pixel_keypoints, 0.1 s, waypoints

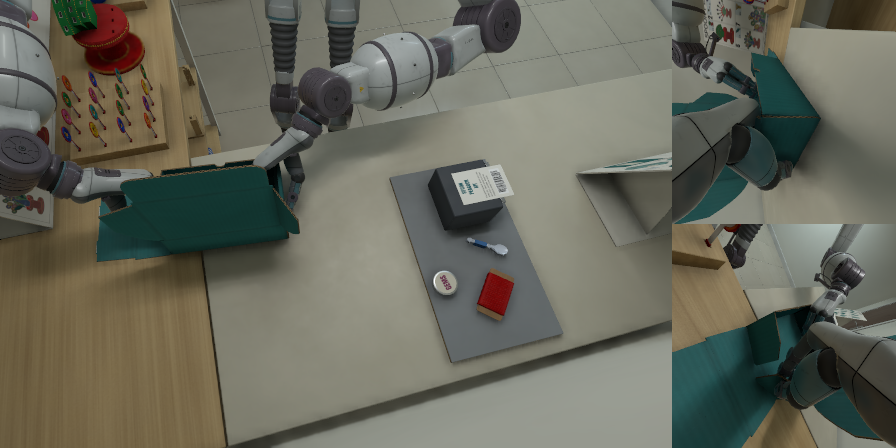R -366 2 812, 21 73 65, 85 -47 25, 0, tips 23 48 153, 31 65 154, 7 66 154. L -115 -39 869, 11 93 36, 98 -16 12, 10, tips 21 -46 151, 29 -77 154, 6 -76 154. Base. Camera 1633, 4 -40 -92

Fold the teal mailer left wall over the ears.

R288432503314506503326497505t506529488i498482492m500490495 L438392499451472500443474502t504479492i500518493m500509496 B500500500
